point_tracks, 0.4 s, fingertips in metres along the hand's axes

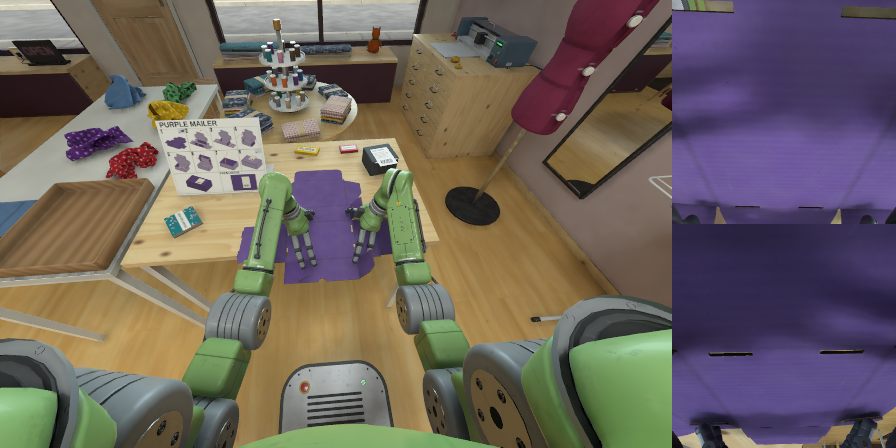R 61 44 771, -41 59 70, 8 79 -61, 126, tips 19 -101 127, 18 103 128, -18 102 129, -18 -102 129. L -89 52 762, 26 57 78, -8 -79 60, 126, tips 19 102 127, 18 -105 127, -18 -102 129, -18 102 129. Base. Camera 643, 0 -61 -79
0: (370.8, 214.5, 0.687)
1: (350.0, 219.4, 0.816)
2: (355.7, 254.4, 0.726)
3 thumb: (0.019, -0.101, 0.127)
4 index: (0.018, 0.103, 0.128)
5 middle: (-0.018, 0.102, 0.129)
6 ring: (-0.018, -0.102, 0.129)
10: (294.9, 217.7, 0.668)
11: (308.6, 221.4, 0.806)
12: (309.2, 257.4, 0.718)
13 thumb: (0.019, 0.102, 0.127)
14 index: (0.018, -0.105, 0.127)
15 middle: (-0.018, -0.102, 0.129)
16 ring: (-0.018, 0.102, 0.129)
base: (0.000, 0.000, 0.000)

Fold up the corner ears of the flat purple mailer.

0: (370.6, 214.1, 0.688)
1: (350.0, 219.2, 0.817)
2: (355.6, 254.1, 0.727)
3 thumb: (0.018, -0.101, 0.127)
5 middle: (-0.018, 0.102, 0.128)
6 ring: (-0.018, -0.102, 0.128)
10: (286.1, 213.6, 0.653)
11: (304.2, 218.2, 0.789)
12: (303.7, 254.3, 0.699)
13 thumb: (0.018, 0.100, 0.127)
14 index: (0.018, -0.100, 0.129)
15 middle: (-0.018, -0.103, 0.128)
